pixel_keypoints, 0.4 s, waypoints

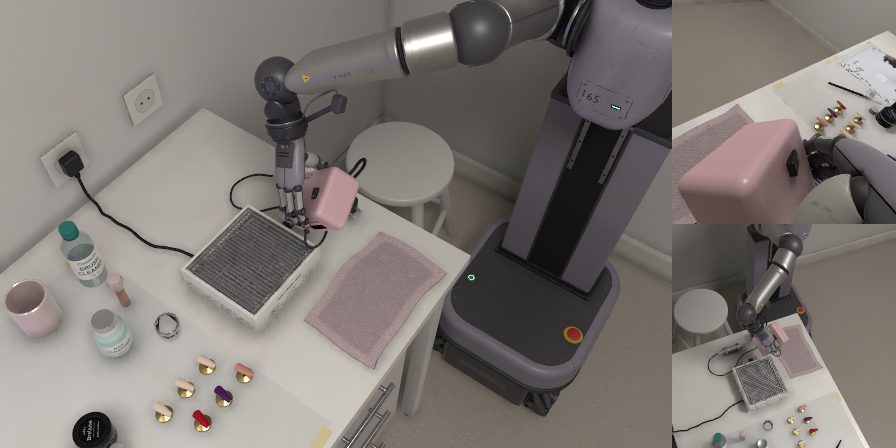R -30 -50 1093, 45 43 78, -34 89 -30, 81, tips 12 -3 104, 18 97 97, 3 94 104, -11 94 100. Camera 1029, -1 -60 -80

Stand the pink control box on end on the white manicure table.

R472449545521491524502553505t500534498i500486505m501475501r501487504
